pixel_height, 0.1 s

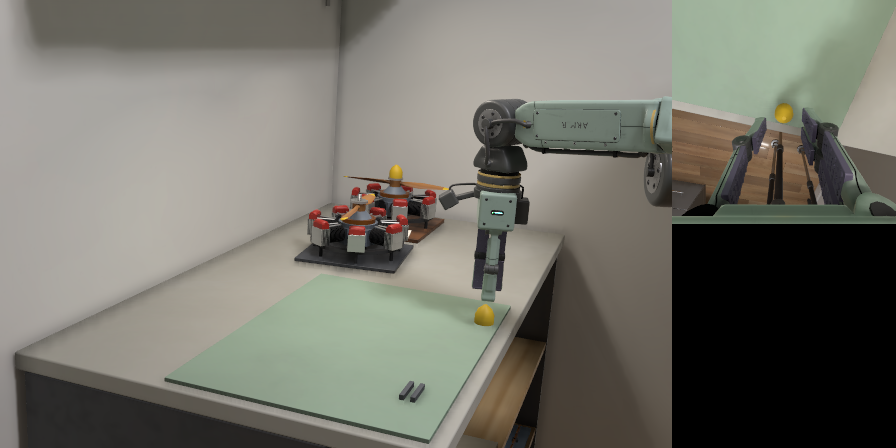R 251 372 1185, 0 100 0, 15 0 99, 45. Base. Camera 442, 1 24 97, 100 -5 0

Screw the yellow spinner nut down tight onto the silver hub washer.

R487284067 B500500500
